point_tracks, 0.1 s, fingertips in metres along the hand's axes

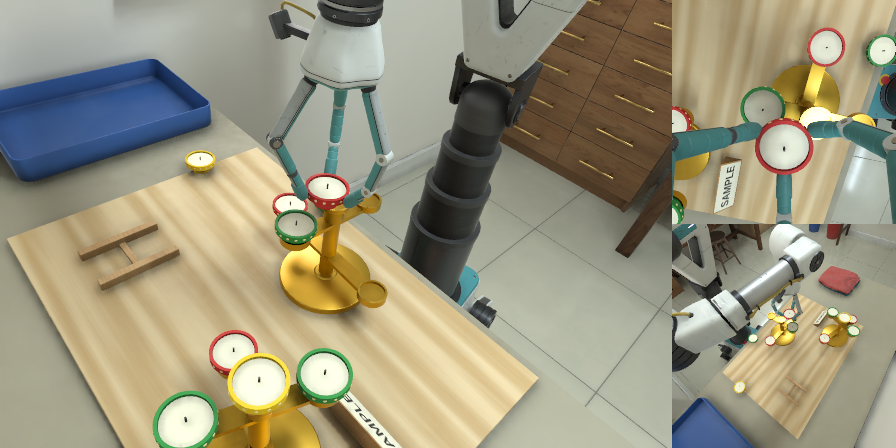R -11 -44 583, -11 73 67, 90 -20 38, 49, tips 0 -30 199, 27 16 199, -27 16 199. Base. Camera 572, 11 -73 -67
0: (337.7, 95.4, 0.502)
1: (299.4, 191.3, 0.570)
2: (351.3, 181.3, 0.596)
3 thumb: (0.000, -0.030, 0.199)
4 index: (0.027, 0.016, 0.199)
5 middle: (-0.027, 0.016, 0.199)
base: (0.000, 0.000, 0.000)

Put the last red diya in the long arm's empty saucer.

0: (384.6, 141.0, 0.511)
1: (347.3, 229.0, 0.581)
2: (386.0, 220.0, 0.601)
3 thumb: (0.000, -0.021, 0.196)
4 index: (0.013, 0.008, 0.195)
5 middle: (-0.014, 0.008, 0.195)
